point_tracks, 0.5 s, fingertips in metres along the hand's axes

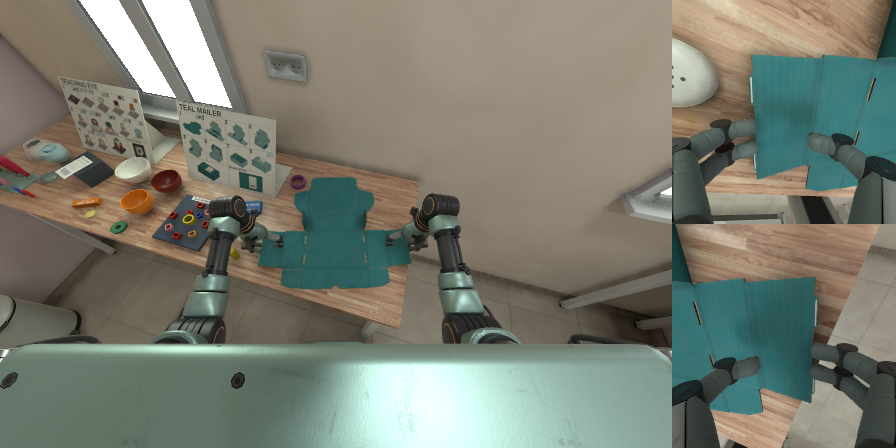R 228 78 792, -22 52 82, 98 11 19, 47, tips 0 -31 129, 12 33 132, -12 33 131. L -236 84 789, 22 52 82, 98 -12 -18, 47, tips 0 31 129, 12 -33 132, -12 -33 132. Base. Head 0 57. Camera 738, 0 -54 -84
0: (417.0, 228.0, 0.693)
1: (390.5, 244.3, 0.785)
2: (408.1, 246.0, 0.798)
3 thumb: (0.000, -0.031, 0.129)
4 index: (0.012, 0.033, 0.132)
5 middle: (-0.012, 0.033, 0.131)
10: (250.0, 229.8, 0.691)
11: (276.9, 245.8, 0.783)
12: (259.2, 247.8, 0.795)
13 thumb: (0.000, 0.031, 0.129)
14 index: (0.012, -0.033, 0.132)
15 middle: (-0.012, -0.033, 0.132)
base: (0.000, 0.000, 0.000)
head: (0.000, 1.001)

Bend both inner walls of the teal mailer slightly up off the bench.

0: (414.1, 221.9, 0.664)
1: (384.6, 238.7, 0.751)
2: (400.1, 241.2, 0.768)
4 index: (0.012, 0.026, 0.129)
5 middle: (-0.012, 0.026, 0.129)
10: (252.6, 223.5, 0.661)
11: (282.6, 239.8, 0.749)
12: (267.3, 242.8, 0.765)
13 thumb: (0.000, 0.032, 0.130)
14 index: (0.012, -0.025, 0.130)
15 middle: (-0.012, -0.026, 0.129)
